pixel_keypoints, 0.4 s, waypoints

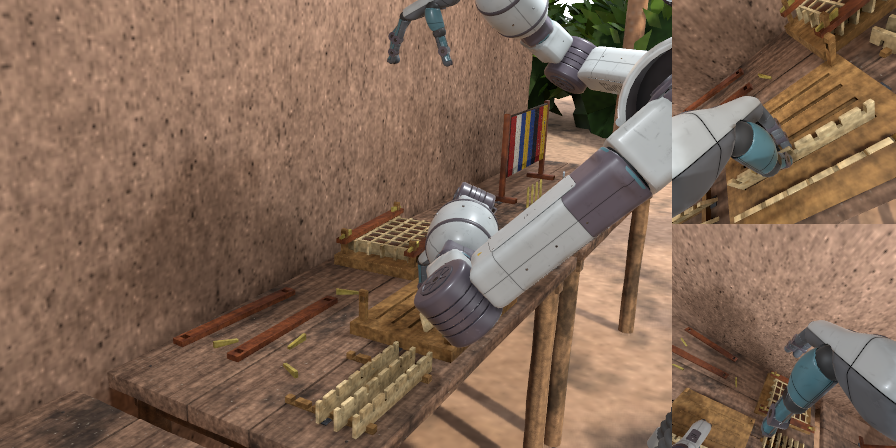R 197 -392 1715, 0 96 30, -83 -17 54, 119, tips 21 -14 152, 30 130 154, 6 130 155. L 265 175 1746, 19 97 15, 81 -7 -59, 3, tips 21 -47 153, 30 -70 154, 6 -71 154. Base. Camera 754, 0 -95 -30

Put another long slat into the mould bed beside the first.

R584172500608252500556249500 L612538492615611501609609498t501489496i500507498m500504498 B500500500
